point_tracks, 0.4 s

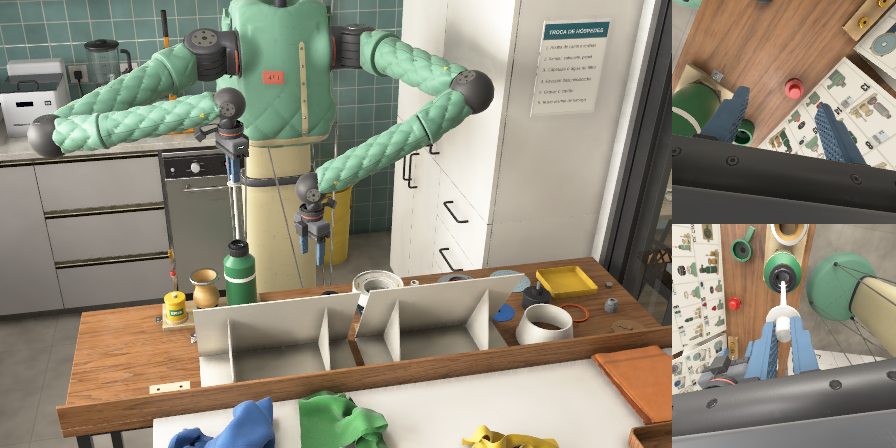R -282 -132 1968, -1 87 49, -55 -41 73, 14. L -67 87 2026, -1 88 48, 60 39 -70, 68. Base. Camera 2081, 1 -88 -48
0: (230.2, 134.7, 1.909)
1: (235.7, 177.6, 1.955)
2: (230.1, 173.0, 1.980)
10: (311.0, 216.5, 1.969)
11: (320.4, 260.3, 1.995)
12: (302.6, 247.4, 2.057)
base: (0.000, 0.000, 0.000)

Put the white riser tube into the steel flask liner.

0: (231.6, 156.3, 1.939)
1: (236.8, 197.9, 1.985)
2: (231.7, 193.5, 2.009)
10: (311.0, 216.4, 1.969)
11: (320.4, 260.3, 1.996)
12: (302.6, 247.3, 2.057)
